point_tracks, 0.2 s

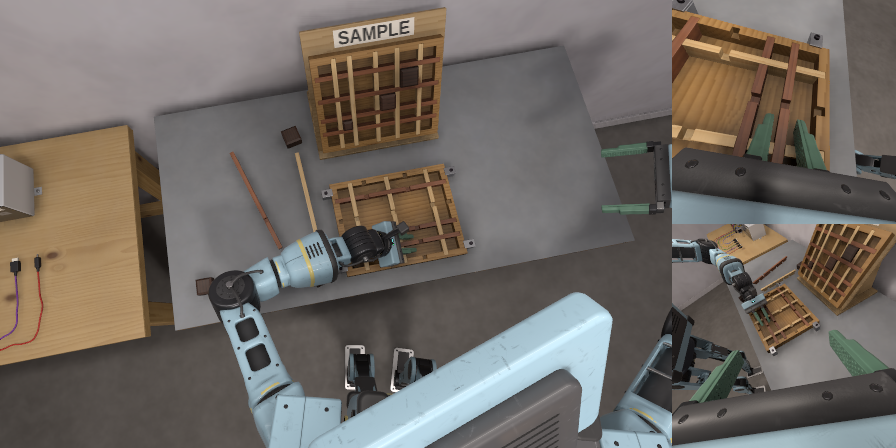R 546 -87 802, -81 2 59, 16 -96 25, 110. L 203 54 1103, 72 2 70, 18 96 -22, 27. Base. Camera 1113, 0 -22 -98
0: (686.9, 173.9, 0.732)
1: (608.0, 210.1, 0.786)
2: (607.2, 149.9, 0.819)
10: (381.2, 243.3, 1.020)
11: (410.8, 251.0, 1.098)
12: (407.0, 234.5, 1.108)
base: (0.000, 0.000, 0.000)

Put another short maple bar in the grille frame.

0: (687.0, 173.8, 0.732)
1: (608.0, 210.1, 0.786)
2: (607.2, 149.8, 0.818)
10: (381.4, 243.3, 1.019)
11: (411.0, 251.0, 1.098)
12: (407.2, 234.5, 1.108)
